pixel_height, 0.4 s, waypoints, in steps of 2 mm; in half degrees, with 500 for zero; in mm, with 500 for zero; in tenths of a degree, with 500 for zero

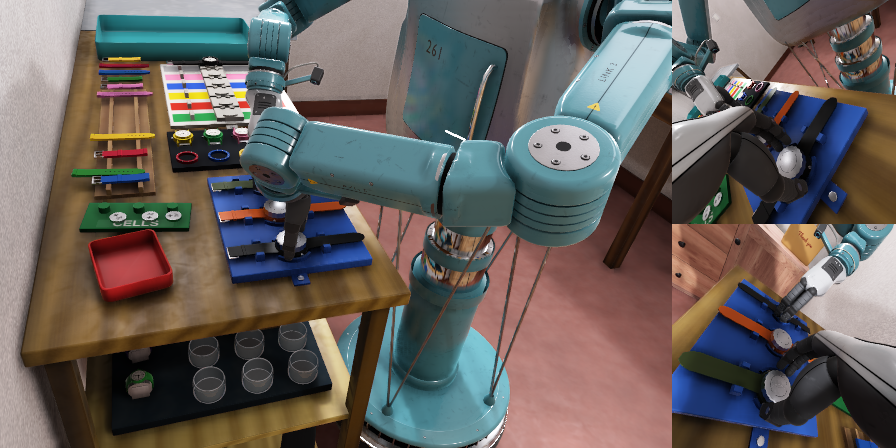R -71 459 785, 0 100 1, -3 1 -100, 52, tips 15 13 124, 24 80 126, 6 80 125. L -15 460 614, 0 100 0, -3 0 -100, 52, tips 15 -14 124, 24 -80 125, 7 -81 125. Base. Camera 1297, 6 57 82, 99 -11 0

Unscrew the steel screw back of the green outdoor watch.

R265172420498543501487t500507500i500492500m500493501 L291236418500543500487t501494500i500508500m500508500 B500500500
